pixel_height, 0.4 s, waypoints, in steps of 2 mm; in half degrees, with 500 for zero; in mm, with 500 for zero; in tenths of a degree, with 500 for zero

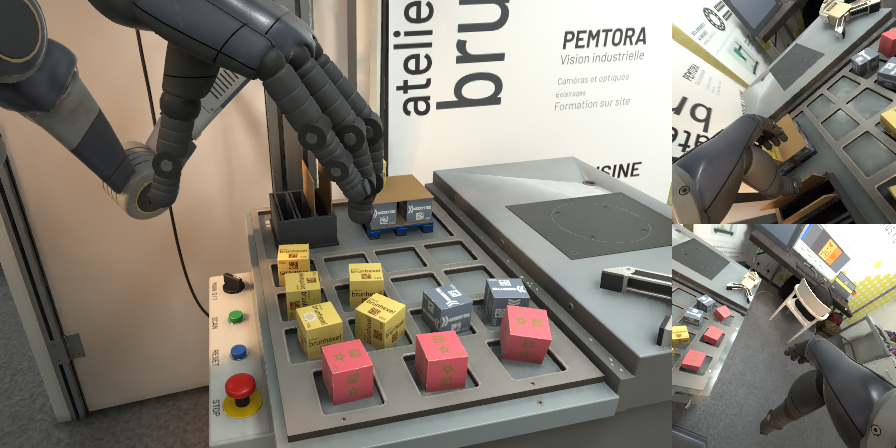R -48 117 286, 0 100 0, 100 0 -4, 96, tips 15 -12 123, 21 106 124, 4 106 125, -13 107 122, -28 104 102. L 12 292 843, 0 100 2, -99 0 -15, 58, tips 15 -11 125, 21 -83 126, 4 -83 125, -13 -84 121, -28 -86 110. Base. Camera 1157, -1 44 90, 100 2 0

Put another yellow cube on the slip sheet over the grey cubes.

R260187520500500500500 L300204415498510500501t500500500i500500500m500500500r500500500l500500500 B500500500
